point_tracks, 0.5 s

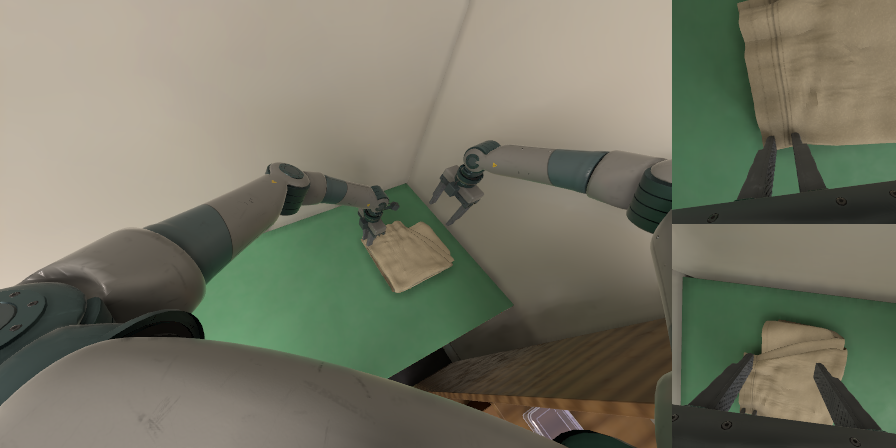R 383 -46 832, -3 51 86, 40 79 -46, 90. L 133 68 970, 1 58 81, 42 73 -53, 23. Base. Head 14 54. Camera 870, 0 -58 -82
0: (456.6, 189.1, 0.729)
1: (431.6, 199.1, 0.857)
2: (450.2, 222.3, 0.806)
10: (369.8, 222.5, 0.873)
11: (369.1, 243.2, 0.958)
12: (364.0, 235.2, 0.982)
base: (0.000, 0.000, 0.000)
head: (0.250, 0.951)

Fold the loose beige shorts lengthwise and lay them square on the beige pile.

0: (456.5, 189.1, 0.729)
1: (431.6, 199.0, 0.858)
2: (450.1, 222.3, 0.807)
10: (369.6, 223.4, 0.878)
11: (368.9, 243.9, 0.964)
12: (363.8, 235.9, 0.987)
